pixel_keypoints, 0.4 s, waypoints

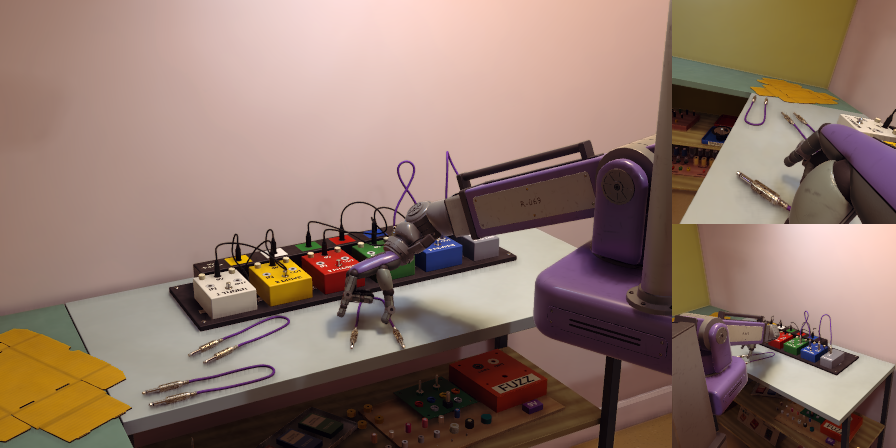R 53 175 1736, -11 98 -16, -98 -14 -16, 45, tips 15 3 122, 16 91 122, 6 36 87, -8 31 78, -18 33 70. Base. Camera 797, -2 -94 -34

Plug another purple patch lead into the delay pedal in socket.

R525542499534633500509631505t500512485i500488483m500500499r500500500l500500501 B500500500
